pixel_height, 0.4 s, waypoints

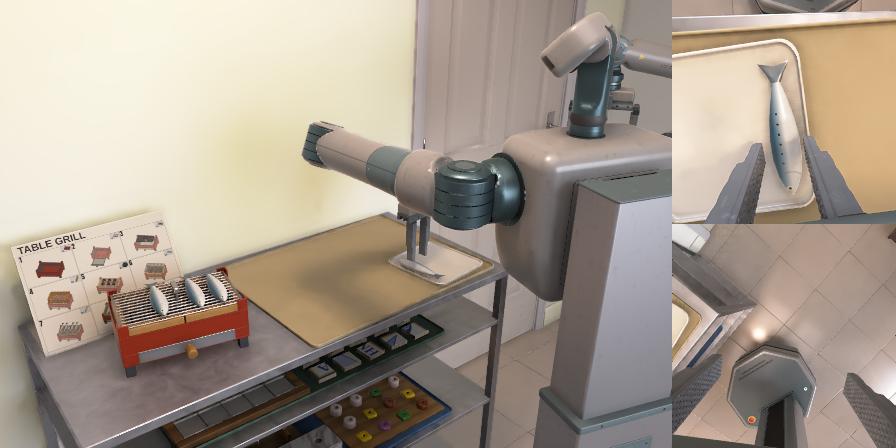R 663 504 1598, 0 100 0, 93 0 -36, 128. L 220 814 1654, 0 100 0, -73 0 -68, 41. Base. Camera 873, 0 40 92, 100 1 0

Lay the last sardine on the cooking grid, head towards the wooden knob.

R596152369500500500500 L415263026500500500500 B500500500
